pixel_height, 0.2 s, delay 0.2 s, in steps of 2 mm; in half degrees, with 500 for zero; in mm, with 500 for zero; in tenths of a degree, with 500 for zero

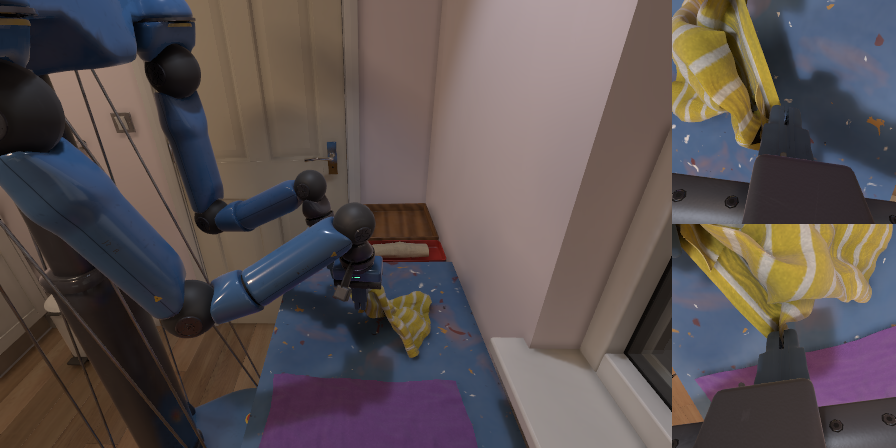R 30 524 591, 5 98 18, 98 -2 -18, 2. L -23 525 703, 23 95 -20, -96 26 15, 2. Base. Camera 1504, -2 48 87, 100 5 0

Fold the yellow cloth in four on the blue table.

R359287509500500500501 L335258509500500500501 B500500500
